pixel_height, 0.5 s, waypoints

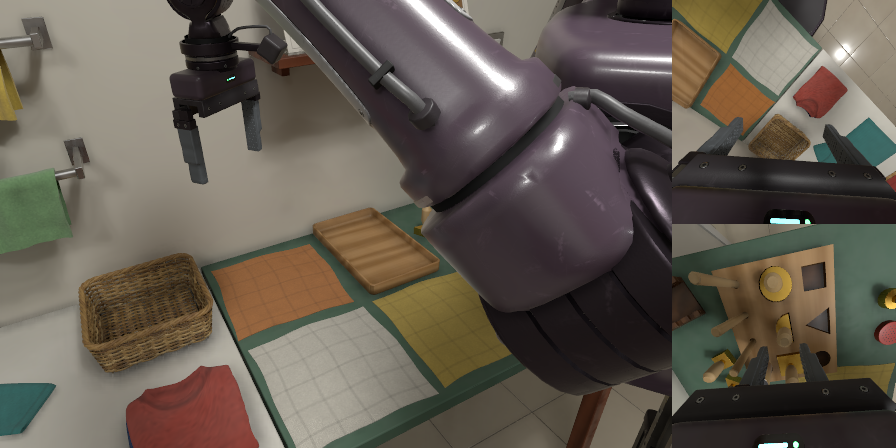R 388 522 953, 0 100 0, 38 0 -93, 42. L -156 243 602, 0 100 0, -45 0 -89, 110. Base. Camera 648, -2 51 86, 100 4 0

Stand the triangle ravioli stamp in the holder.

R494202137500538509503 L228156406500500500500 B500500500
